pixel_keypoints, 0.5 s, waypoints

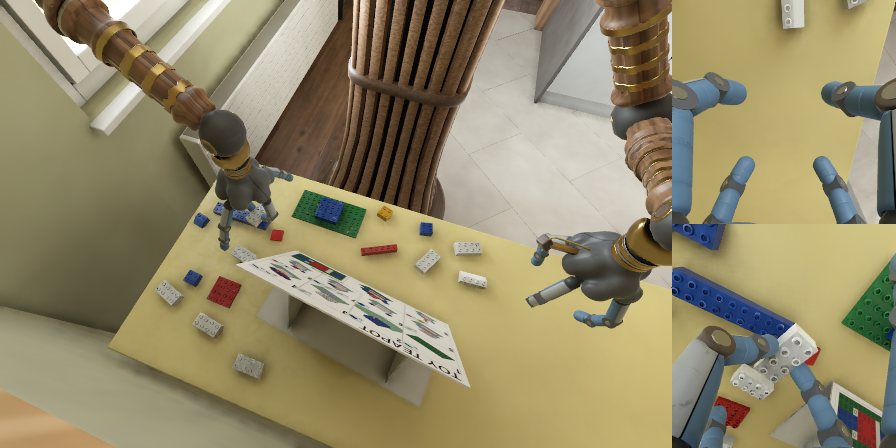R -202 -33 823, 0 46 89, 81 52 -27, 24, tips 0 -21 178, 128 0 171, 0 23 178, -118 0 176. L 464 130 660, 1 45 89, -42 -81 41, 106, tips 0 63 179, 63 0 179, 0 -63 179, -63 0 179. Base. Camera 1493, 0 -46 -89

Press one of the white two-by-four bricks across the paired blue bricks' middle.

R460417498460456495470463502t500527482i491500505m500460471r502500501 L763563500699551502744635498i500500500m500500500r500500500 B500500500
